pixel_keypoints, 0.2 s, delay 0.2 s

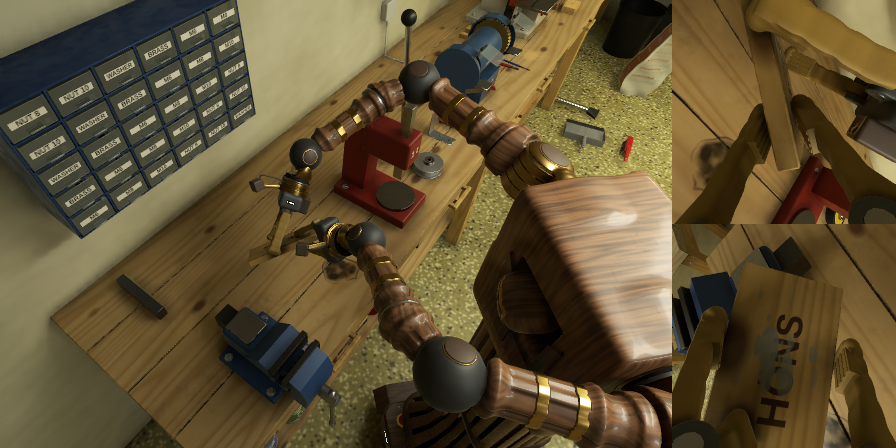R -140 41 970, -36 92 17, -15 -23 96, 89. L -71 34 955, -61 1 79, -35 -90 -26, 14. Camera 977, 1 -63 -78

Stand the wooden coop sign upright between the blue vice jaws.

R456452501438536494438515505 L501523499467515501470527497
